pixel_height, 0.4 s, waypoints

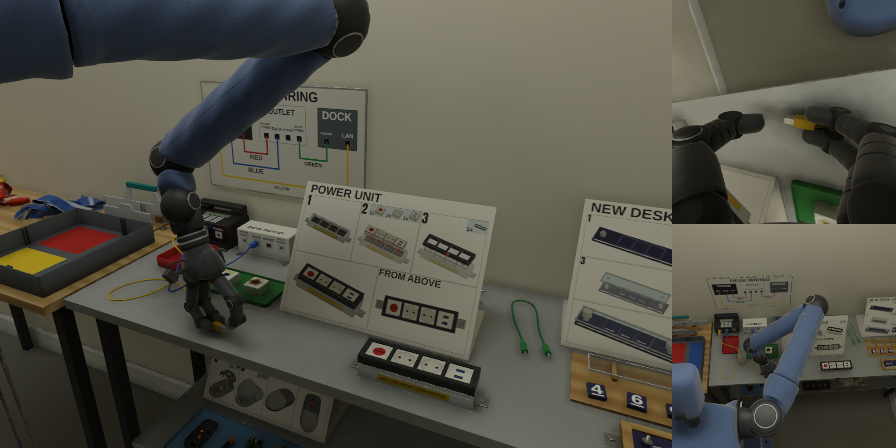R -231 570 831, 30 92 -25, -70 39 60, 46, tips 0 -35 159, 15 34 160, -15 34 161. Base. Camera 593, 0 38 92, 100 0 0

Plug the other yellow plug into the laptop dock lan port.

R221321035515500517514t500496506i500511510m500510510 B500500500
